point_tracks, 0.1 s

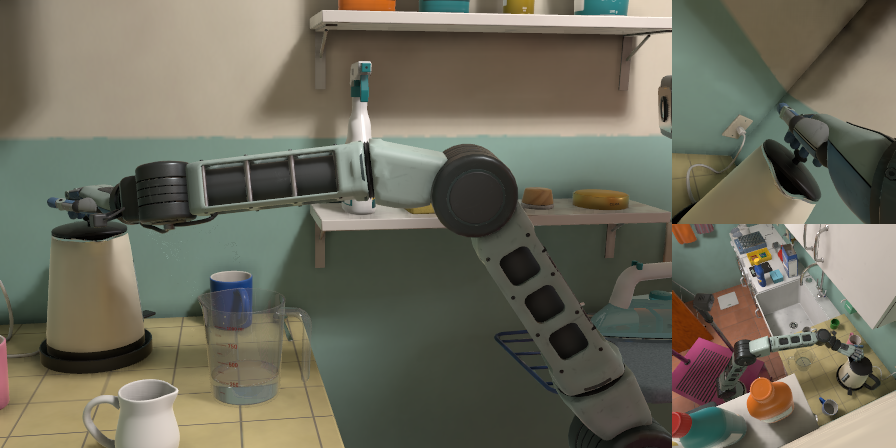R -395 13 1120, -49 69 54, -58 -71 39, 0, tips 54 80 67, 19 67 88, 4 71 93, -11 65 89, -27 58 76. Camera 461, 1 -98 -20
0: (106.5, 175.7, 1.056)
1: (85.1, 236.0, 1.116)
2: (79.4, 226.8, 1.124)
3: (0.054, 0.080, 0.067)
4: (0.019, 0.067, 0.088)
5: (0.004, 0.071, 0.093)
6: (-0.011, 0.065, 0.089)
7: (-0.027, 0.058, 0.076)

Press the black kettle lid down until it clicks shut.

0: (107.6, 182.4, 1.056)
1: (86.2, 242.4, 1.116)
2: (80.5, 233.2, 1.124)
3: (0.054, 0.081, 0.067)
4: (0.020, 0.068, 0.088)
6: (-0.011, 0.066, 0.089)
7: (-0.027, 0.057, 0.076)
